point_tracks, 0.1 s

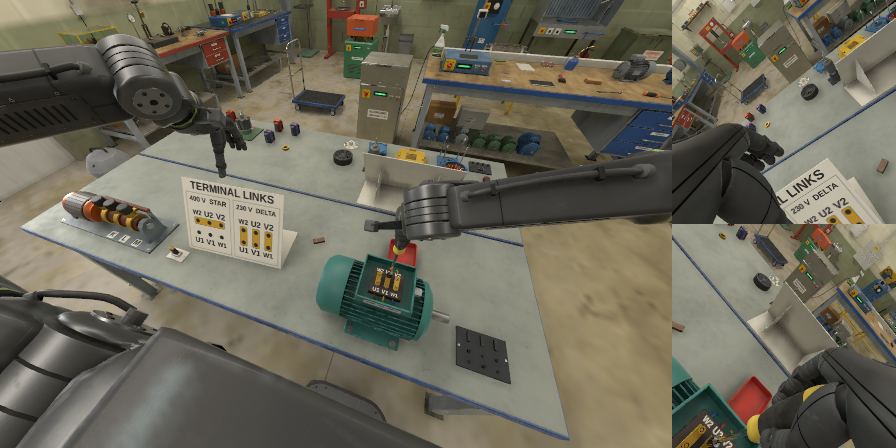R 142 33 496, 5 68 73, 19 -73 66, 22, tips 12 21 104, 18 53 105, 3 59 105, -11 50 102, -23 53 91. L -220 -139 476, 0 64 76, -12 76 -64, 81, tips 13 10 103, 18 -89 104, 3 -90 105, -11 -90 102, -24 -88 86. Base. Camera 803, 0 -64 -77
0: (409.8, 196.5, 0.408)
1: (398.9, 245.5, 0.482)
2: (399.0, 230.7, 0.510)
3: (0.012, 0.021, 0.104)
4: (0.018, 0.053, 0.105)
5: (0.003, 0.059, 0.105)
6: (-0.011, 0.050, 0.102)
7: (-0.023, 0.053, 0.091)
10: (207.1, 96.9, 0.385)
11: (221.0, 172.1, 0.444)
12: (241.0, 144.9, 0.508)
13: (0.013, 0.010, 0.103)
14: (0.018, -0.089, 0.104)
15: (0.003, -0.090, 0.105)
16: (-0.011, -0.090, 0.102)
17: (-0.024, -0.088, 0.086)
base: (0.000, 0.000, 0.000)

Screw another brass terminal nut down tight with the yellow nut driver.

0: (410.4, 194.7, 0.412)
1: (395.6, 240.3, 0.492)
2: (402.3, 233.1, 0.506)
3: (0.014, 0.050, 0.094)
4: (0.017, 0.039, 0.100)
5: (0.003, 0.049, 0.101)
6: (-0.010, 0.047, 0.101)
7: (-0.023, 0.052, 0.091)
10: (206.6, 97.1, 0.385)
11: (220.6, 172.1, 0.445)
12: (240.6, 145.0, 0.509)
